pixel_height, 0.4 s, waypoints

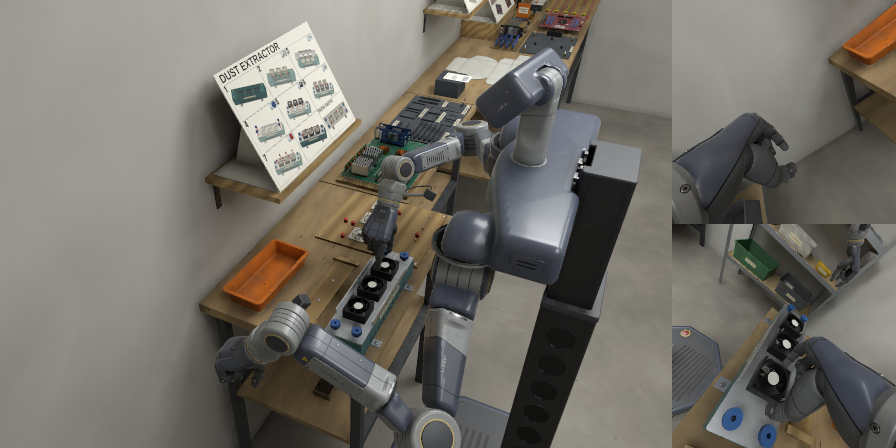R 117 970 1162, 1 100 -2, -44 -2 -90, 44, tips 15 5 124, 15 82 125, 6 45 62, -10 43 56, -22 41 51. L -184 910 723, 0 100 -1, 89 -1 -45, 11, tips 15 -29 125, 15 -65 126, 7 -44 74, -10 -40 66, -21 -39 60. Base. Camera 1064, -1 59 80, 100 1 0

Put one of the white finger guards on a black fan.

R368230086501500500498t500503500i500503500m500499511r500498508l501498508 L246377153500500500499t501500500i500500500m500500500r500500500l501500500 B500500500
